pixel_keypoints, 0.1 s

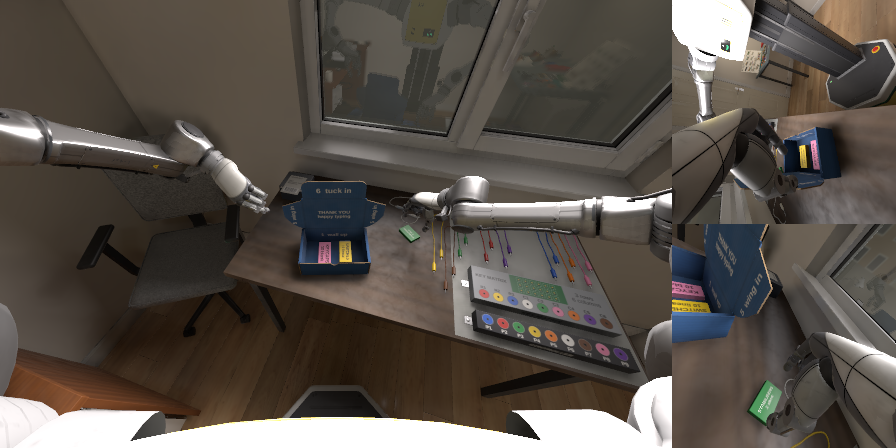R 277 -9 812, 0 64 77, -57 -63 53, 46, tips 12 8 134, 16 94 136, 7 47 80, -11 43 71. L -216 -58 669, 46 30 84, -58 -61 54, 20, tips 14 -25 134, 17 -76 135, 7 -47 80, -11 -43 72. Base. Head 0 49. Camera 706, 0 -66 -75

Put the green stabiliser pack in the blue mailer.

R587452528583497525572483520t500501500i500500500m500500500r500500499 L390442501423464497427474504t500500500i500500500m500499500r500500500 B500500500 E500500
